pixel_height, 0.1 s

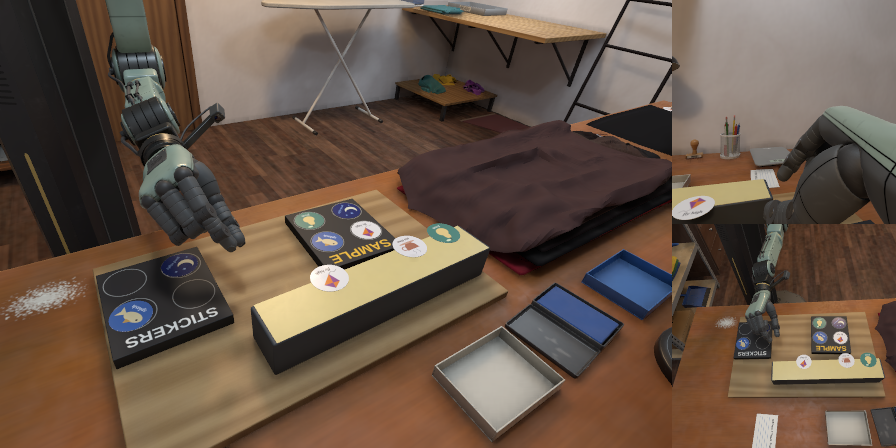R -123 327 423, 66 63 -40, -5 -50 -86, 13, tips 19 33 149, 21 79 151, 8 52 90, -13 49 80. Base. Camera 457, 3 58 82, 100 -6 0

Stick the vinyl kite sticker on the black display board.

R235233133499503499499t500500500i500500500m500500499r500500499 B500500500
